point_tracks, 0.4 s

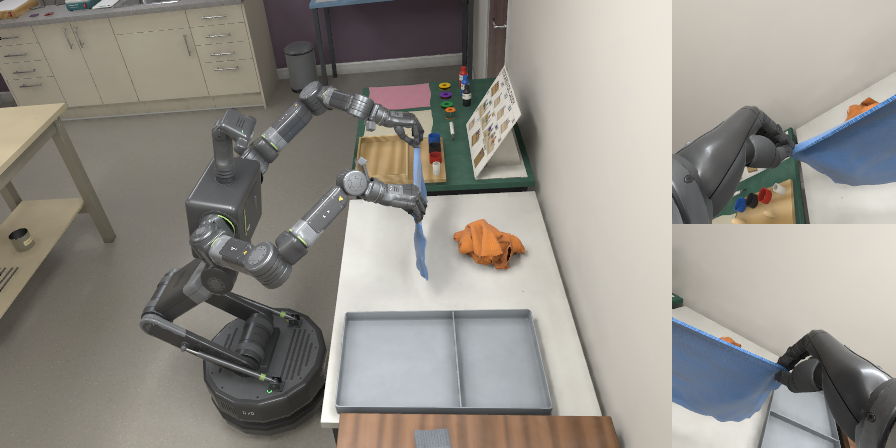R 224 -32 1585, 46 61 64, 89 -30 -35, 0, tips 15 40 125, 22 52 126, 7 51 127, -12 47 122, -28 49 109. L 261 -263 1875, 46 70 55, -89 36 29, 0, tips 15 -44 124, 22 -48 125, 2 -54 127, -12 -47 122, -27 -49 109. Base. Camera 1305, -13 -78 -61
0: (398.7, 183.4, 1.508)
1: (412.3, 212.6, 1.589)
2: (419.0, 210.4, 1.581)
3: (0.015, 0.040, 0.125)
4: (0.022, 0.052, 0.126)
5: (0.007, 0.051, 0.127)
6: (-0.012, 0.047, 0.122)
7: (-0.028, 0.049, 0.109)
10: (399.7, 113.5, 1.809)
11: (411.6, 144.0, 1.878)
12: (417.3, 141.6, 1.872)
13: (0.015, -0.044, 0.124)
14: (0.022, -0.048, 0.125)
15: (0.002, -0.054, 0.127)
16: (-0.012, -0.047, 0.122)
17: (-0.027, -0.049, 0.109)
base: (0.000, 0.000, 0.000)

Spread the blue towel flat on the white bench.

0: (398.6, 183.5, 1.507)
1: (412.3, 212.7, 1.588)
2: (419.0, 210.5, 1.581)
3: (0.019, 0.077, 0.106)
4: (0.019, 0.031, 0.116)
5: (0.005, 0.037, 0.120)
6: (-0.012, 0.048, 0.122)
10: (399.7, 113.5, 1.810)
11: (411.6, 144.0, 1.878)
12: (417.2, 141.6, 1.872)
13: (0.019, -0.077, 0.105)
14: (0.018, -0.030, 0.115)
15: (0.005, -0.040, 0.120)
